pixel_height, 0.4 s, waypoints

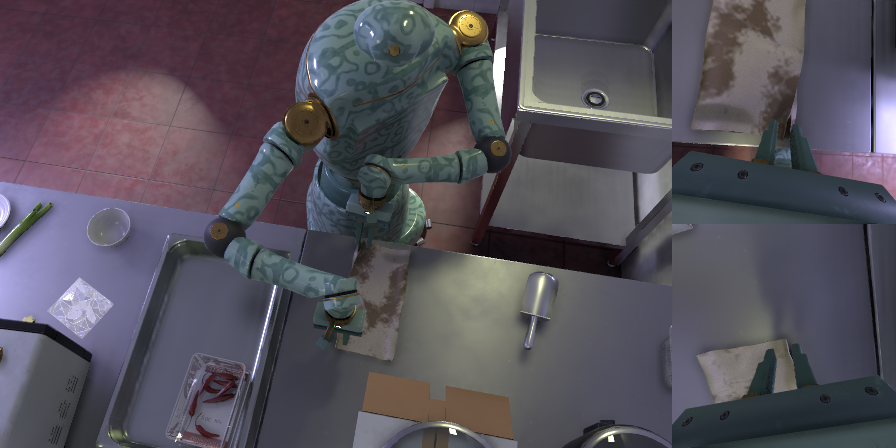R -38 1368 404, -5 98 -17, -98 -2 20, 23. L 27 1372 662, -15 89 -42, -95 -1 31, 18. Camera 1409, -3 89 46, 100 3 0

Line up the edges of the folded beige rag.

R337339021500500500500 L363242020
